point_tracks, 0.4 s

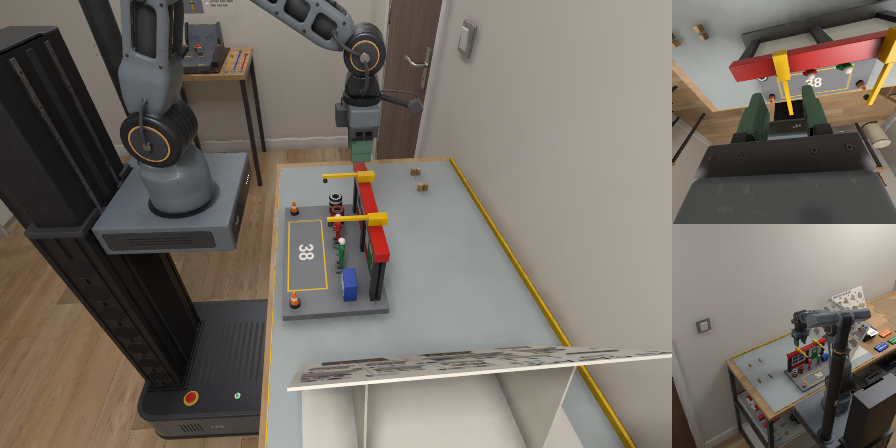R 47 -152 708, 0 74 67, 9 67 -74, 42. Base. Camera 609, 1 -74 -67
0: (361.2, 89.5, 0.628)
1: (356.1, 140.9, 0.731)
2: (360.3, 156.4, 0.685)
base: (0.000, 0.000, 0.000)

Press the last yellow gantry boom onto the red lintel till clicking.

0: (353.2, 66.1, 0.602)
1: (348.9, 122.8, 0.706)
2: (352.8, 137.7, 0.660)
